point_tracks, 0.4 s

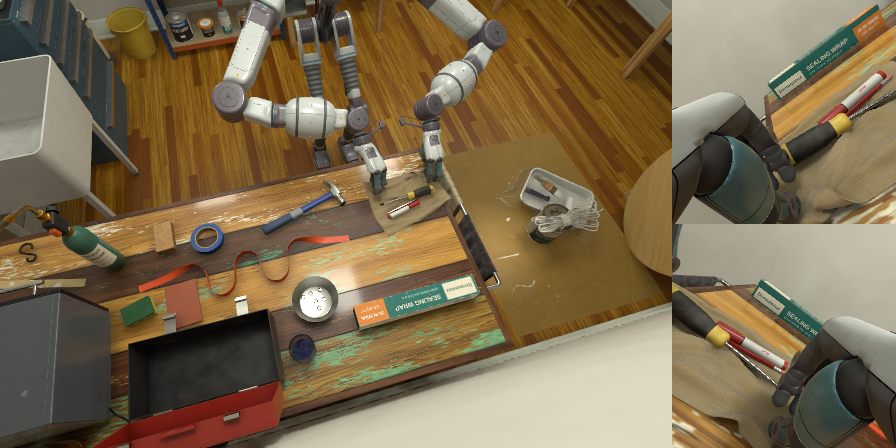R 154 -141 1372, 10 74 67, 33 61 -72, 11, tips 21 43 153, 30 74 154, 6 74 155. L 360 -186 1394, 10 74 67, -17 -65 74, 11, tips 22 -43 153, 30 -74 155, 6 -74 154. Base. Camera 1192, 0 -44 -90
0: (374.8, 158.7, 1.292)
1: (373.8, 183.6, 1.383)
2: (377.2, 188.0, 1.361)
3: (0.021, 0.043, 0.153)
4: (0.030, 0.074, 0.154)
5: (0.006, 0.074, 0.155)
10: (430.9, 147.5, 1.314)
11: (426.9, 172.5, 1.406)
12: (429.8, 177.0, 1.382)
13: (0.022, -0.043, 0.153)
14: (0.030, -0.074, 0.155)
15: (0.006, -0.074, 0.154)
base: (0.000, 0.000, 0.000)

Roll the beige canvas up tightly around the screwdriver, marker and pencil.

0: (374.8, 159.3, 1.294)
1: (373.5, 183.6, 1.388)
2: (377.5, 188.9, 1.361)
3: (0.022, 0.037, 0.154)
5: (0.006, 0.074, 0.154)
10: (429.0, 142.2, 1.329)
11: (424.7, 166.5, 1.425)
12: (428.4, 172.1, 1.395)
13: (0.020, -0.033, 0.154)
14: (0.030, -0.074, 0.154)
